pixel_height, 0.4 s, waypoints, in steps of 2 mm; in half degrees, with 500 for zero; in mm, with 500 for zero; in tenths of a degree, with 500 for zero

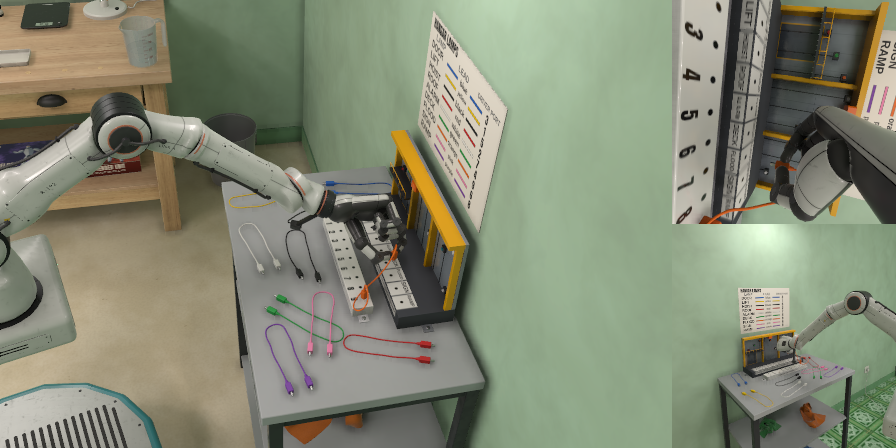R 189 1126 1201, 61 50 -61, 73 -7 68, 0, tips 25 51 155, 27 79 157, 10 64 89, -14 61 79, -31 60 72. Base. Camera 2033, 3 65 76, 100 -4 0

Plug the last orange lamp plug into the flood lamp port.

R395264440t501509496i501490495m500499500r500500500l501500500 B500500500
